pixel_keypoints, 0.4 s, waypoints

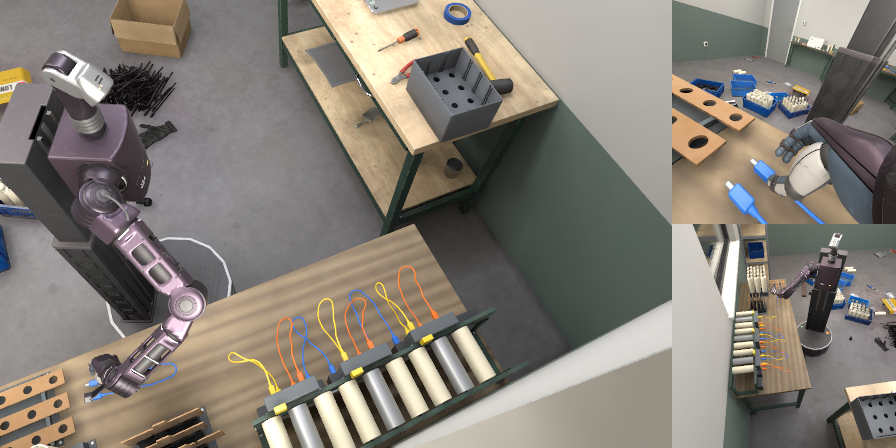R -664 427 1356, -44 61 66, -50 -77 38, 23, tips 12 21 104, 20 57 105, 5 57 105, -9 34 55, -18 33 50. Base. Camera 2232, 8 -48 -87

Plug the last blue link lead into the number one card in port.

R266706514264745511258721513t500501500i500500500m500500500r500500500l500500500 B500500500
